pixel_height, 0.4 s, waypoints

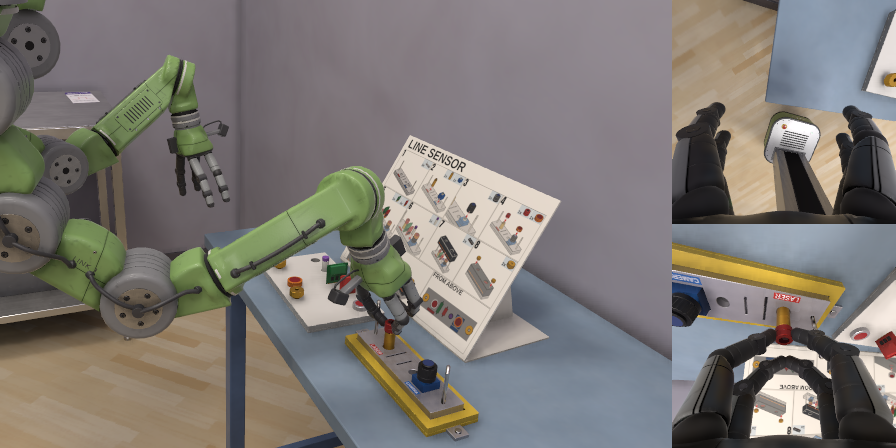R 129 519 905, 36 88 30, -64 0 77, 13, tips 18 -14 146, 18 15 146, -18 6 146, -18 -3 146. L -261 491 1345, 21 98 -3, 57 -15 -81, 126, tips 18 74 147, 18 -74 147, -18 -74 147, -18 74 147. Base. Camera 598, 2 38 93, 100 -6 0

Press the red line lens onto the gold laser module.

R395321066500500500487t500524488i500466481m500468479r500532478 L203192106 B500500500
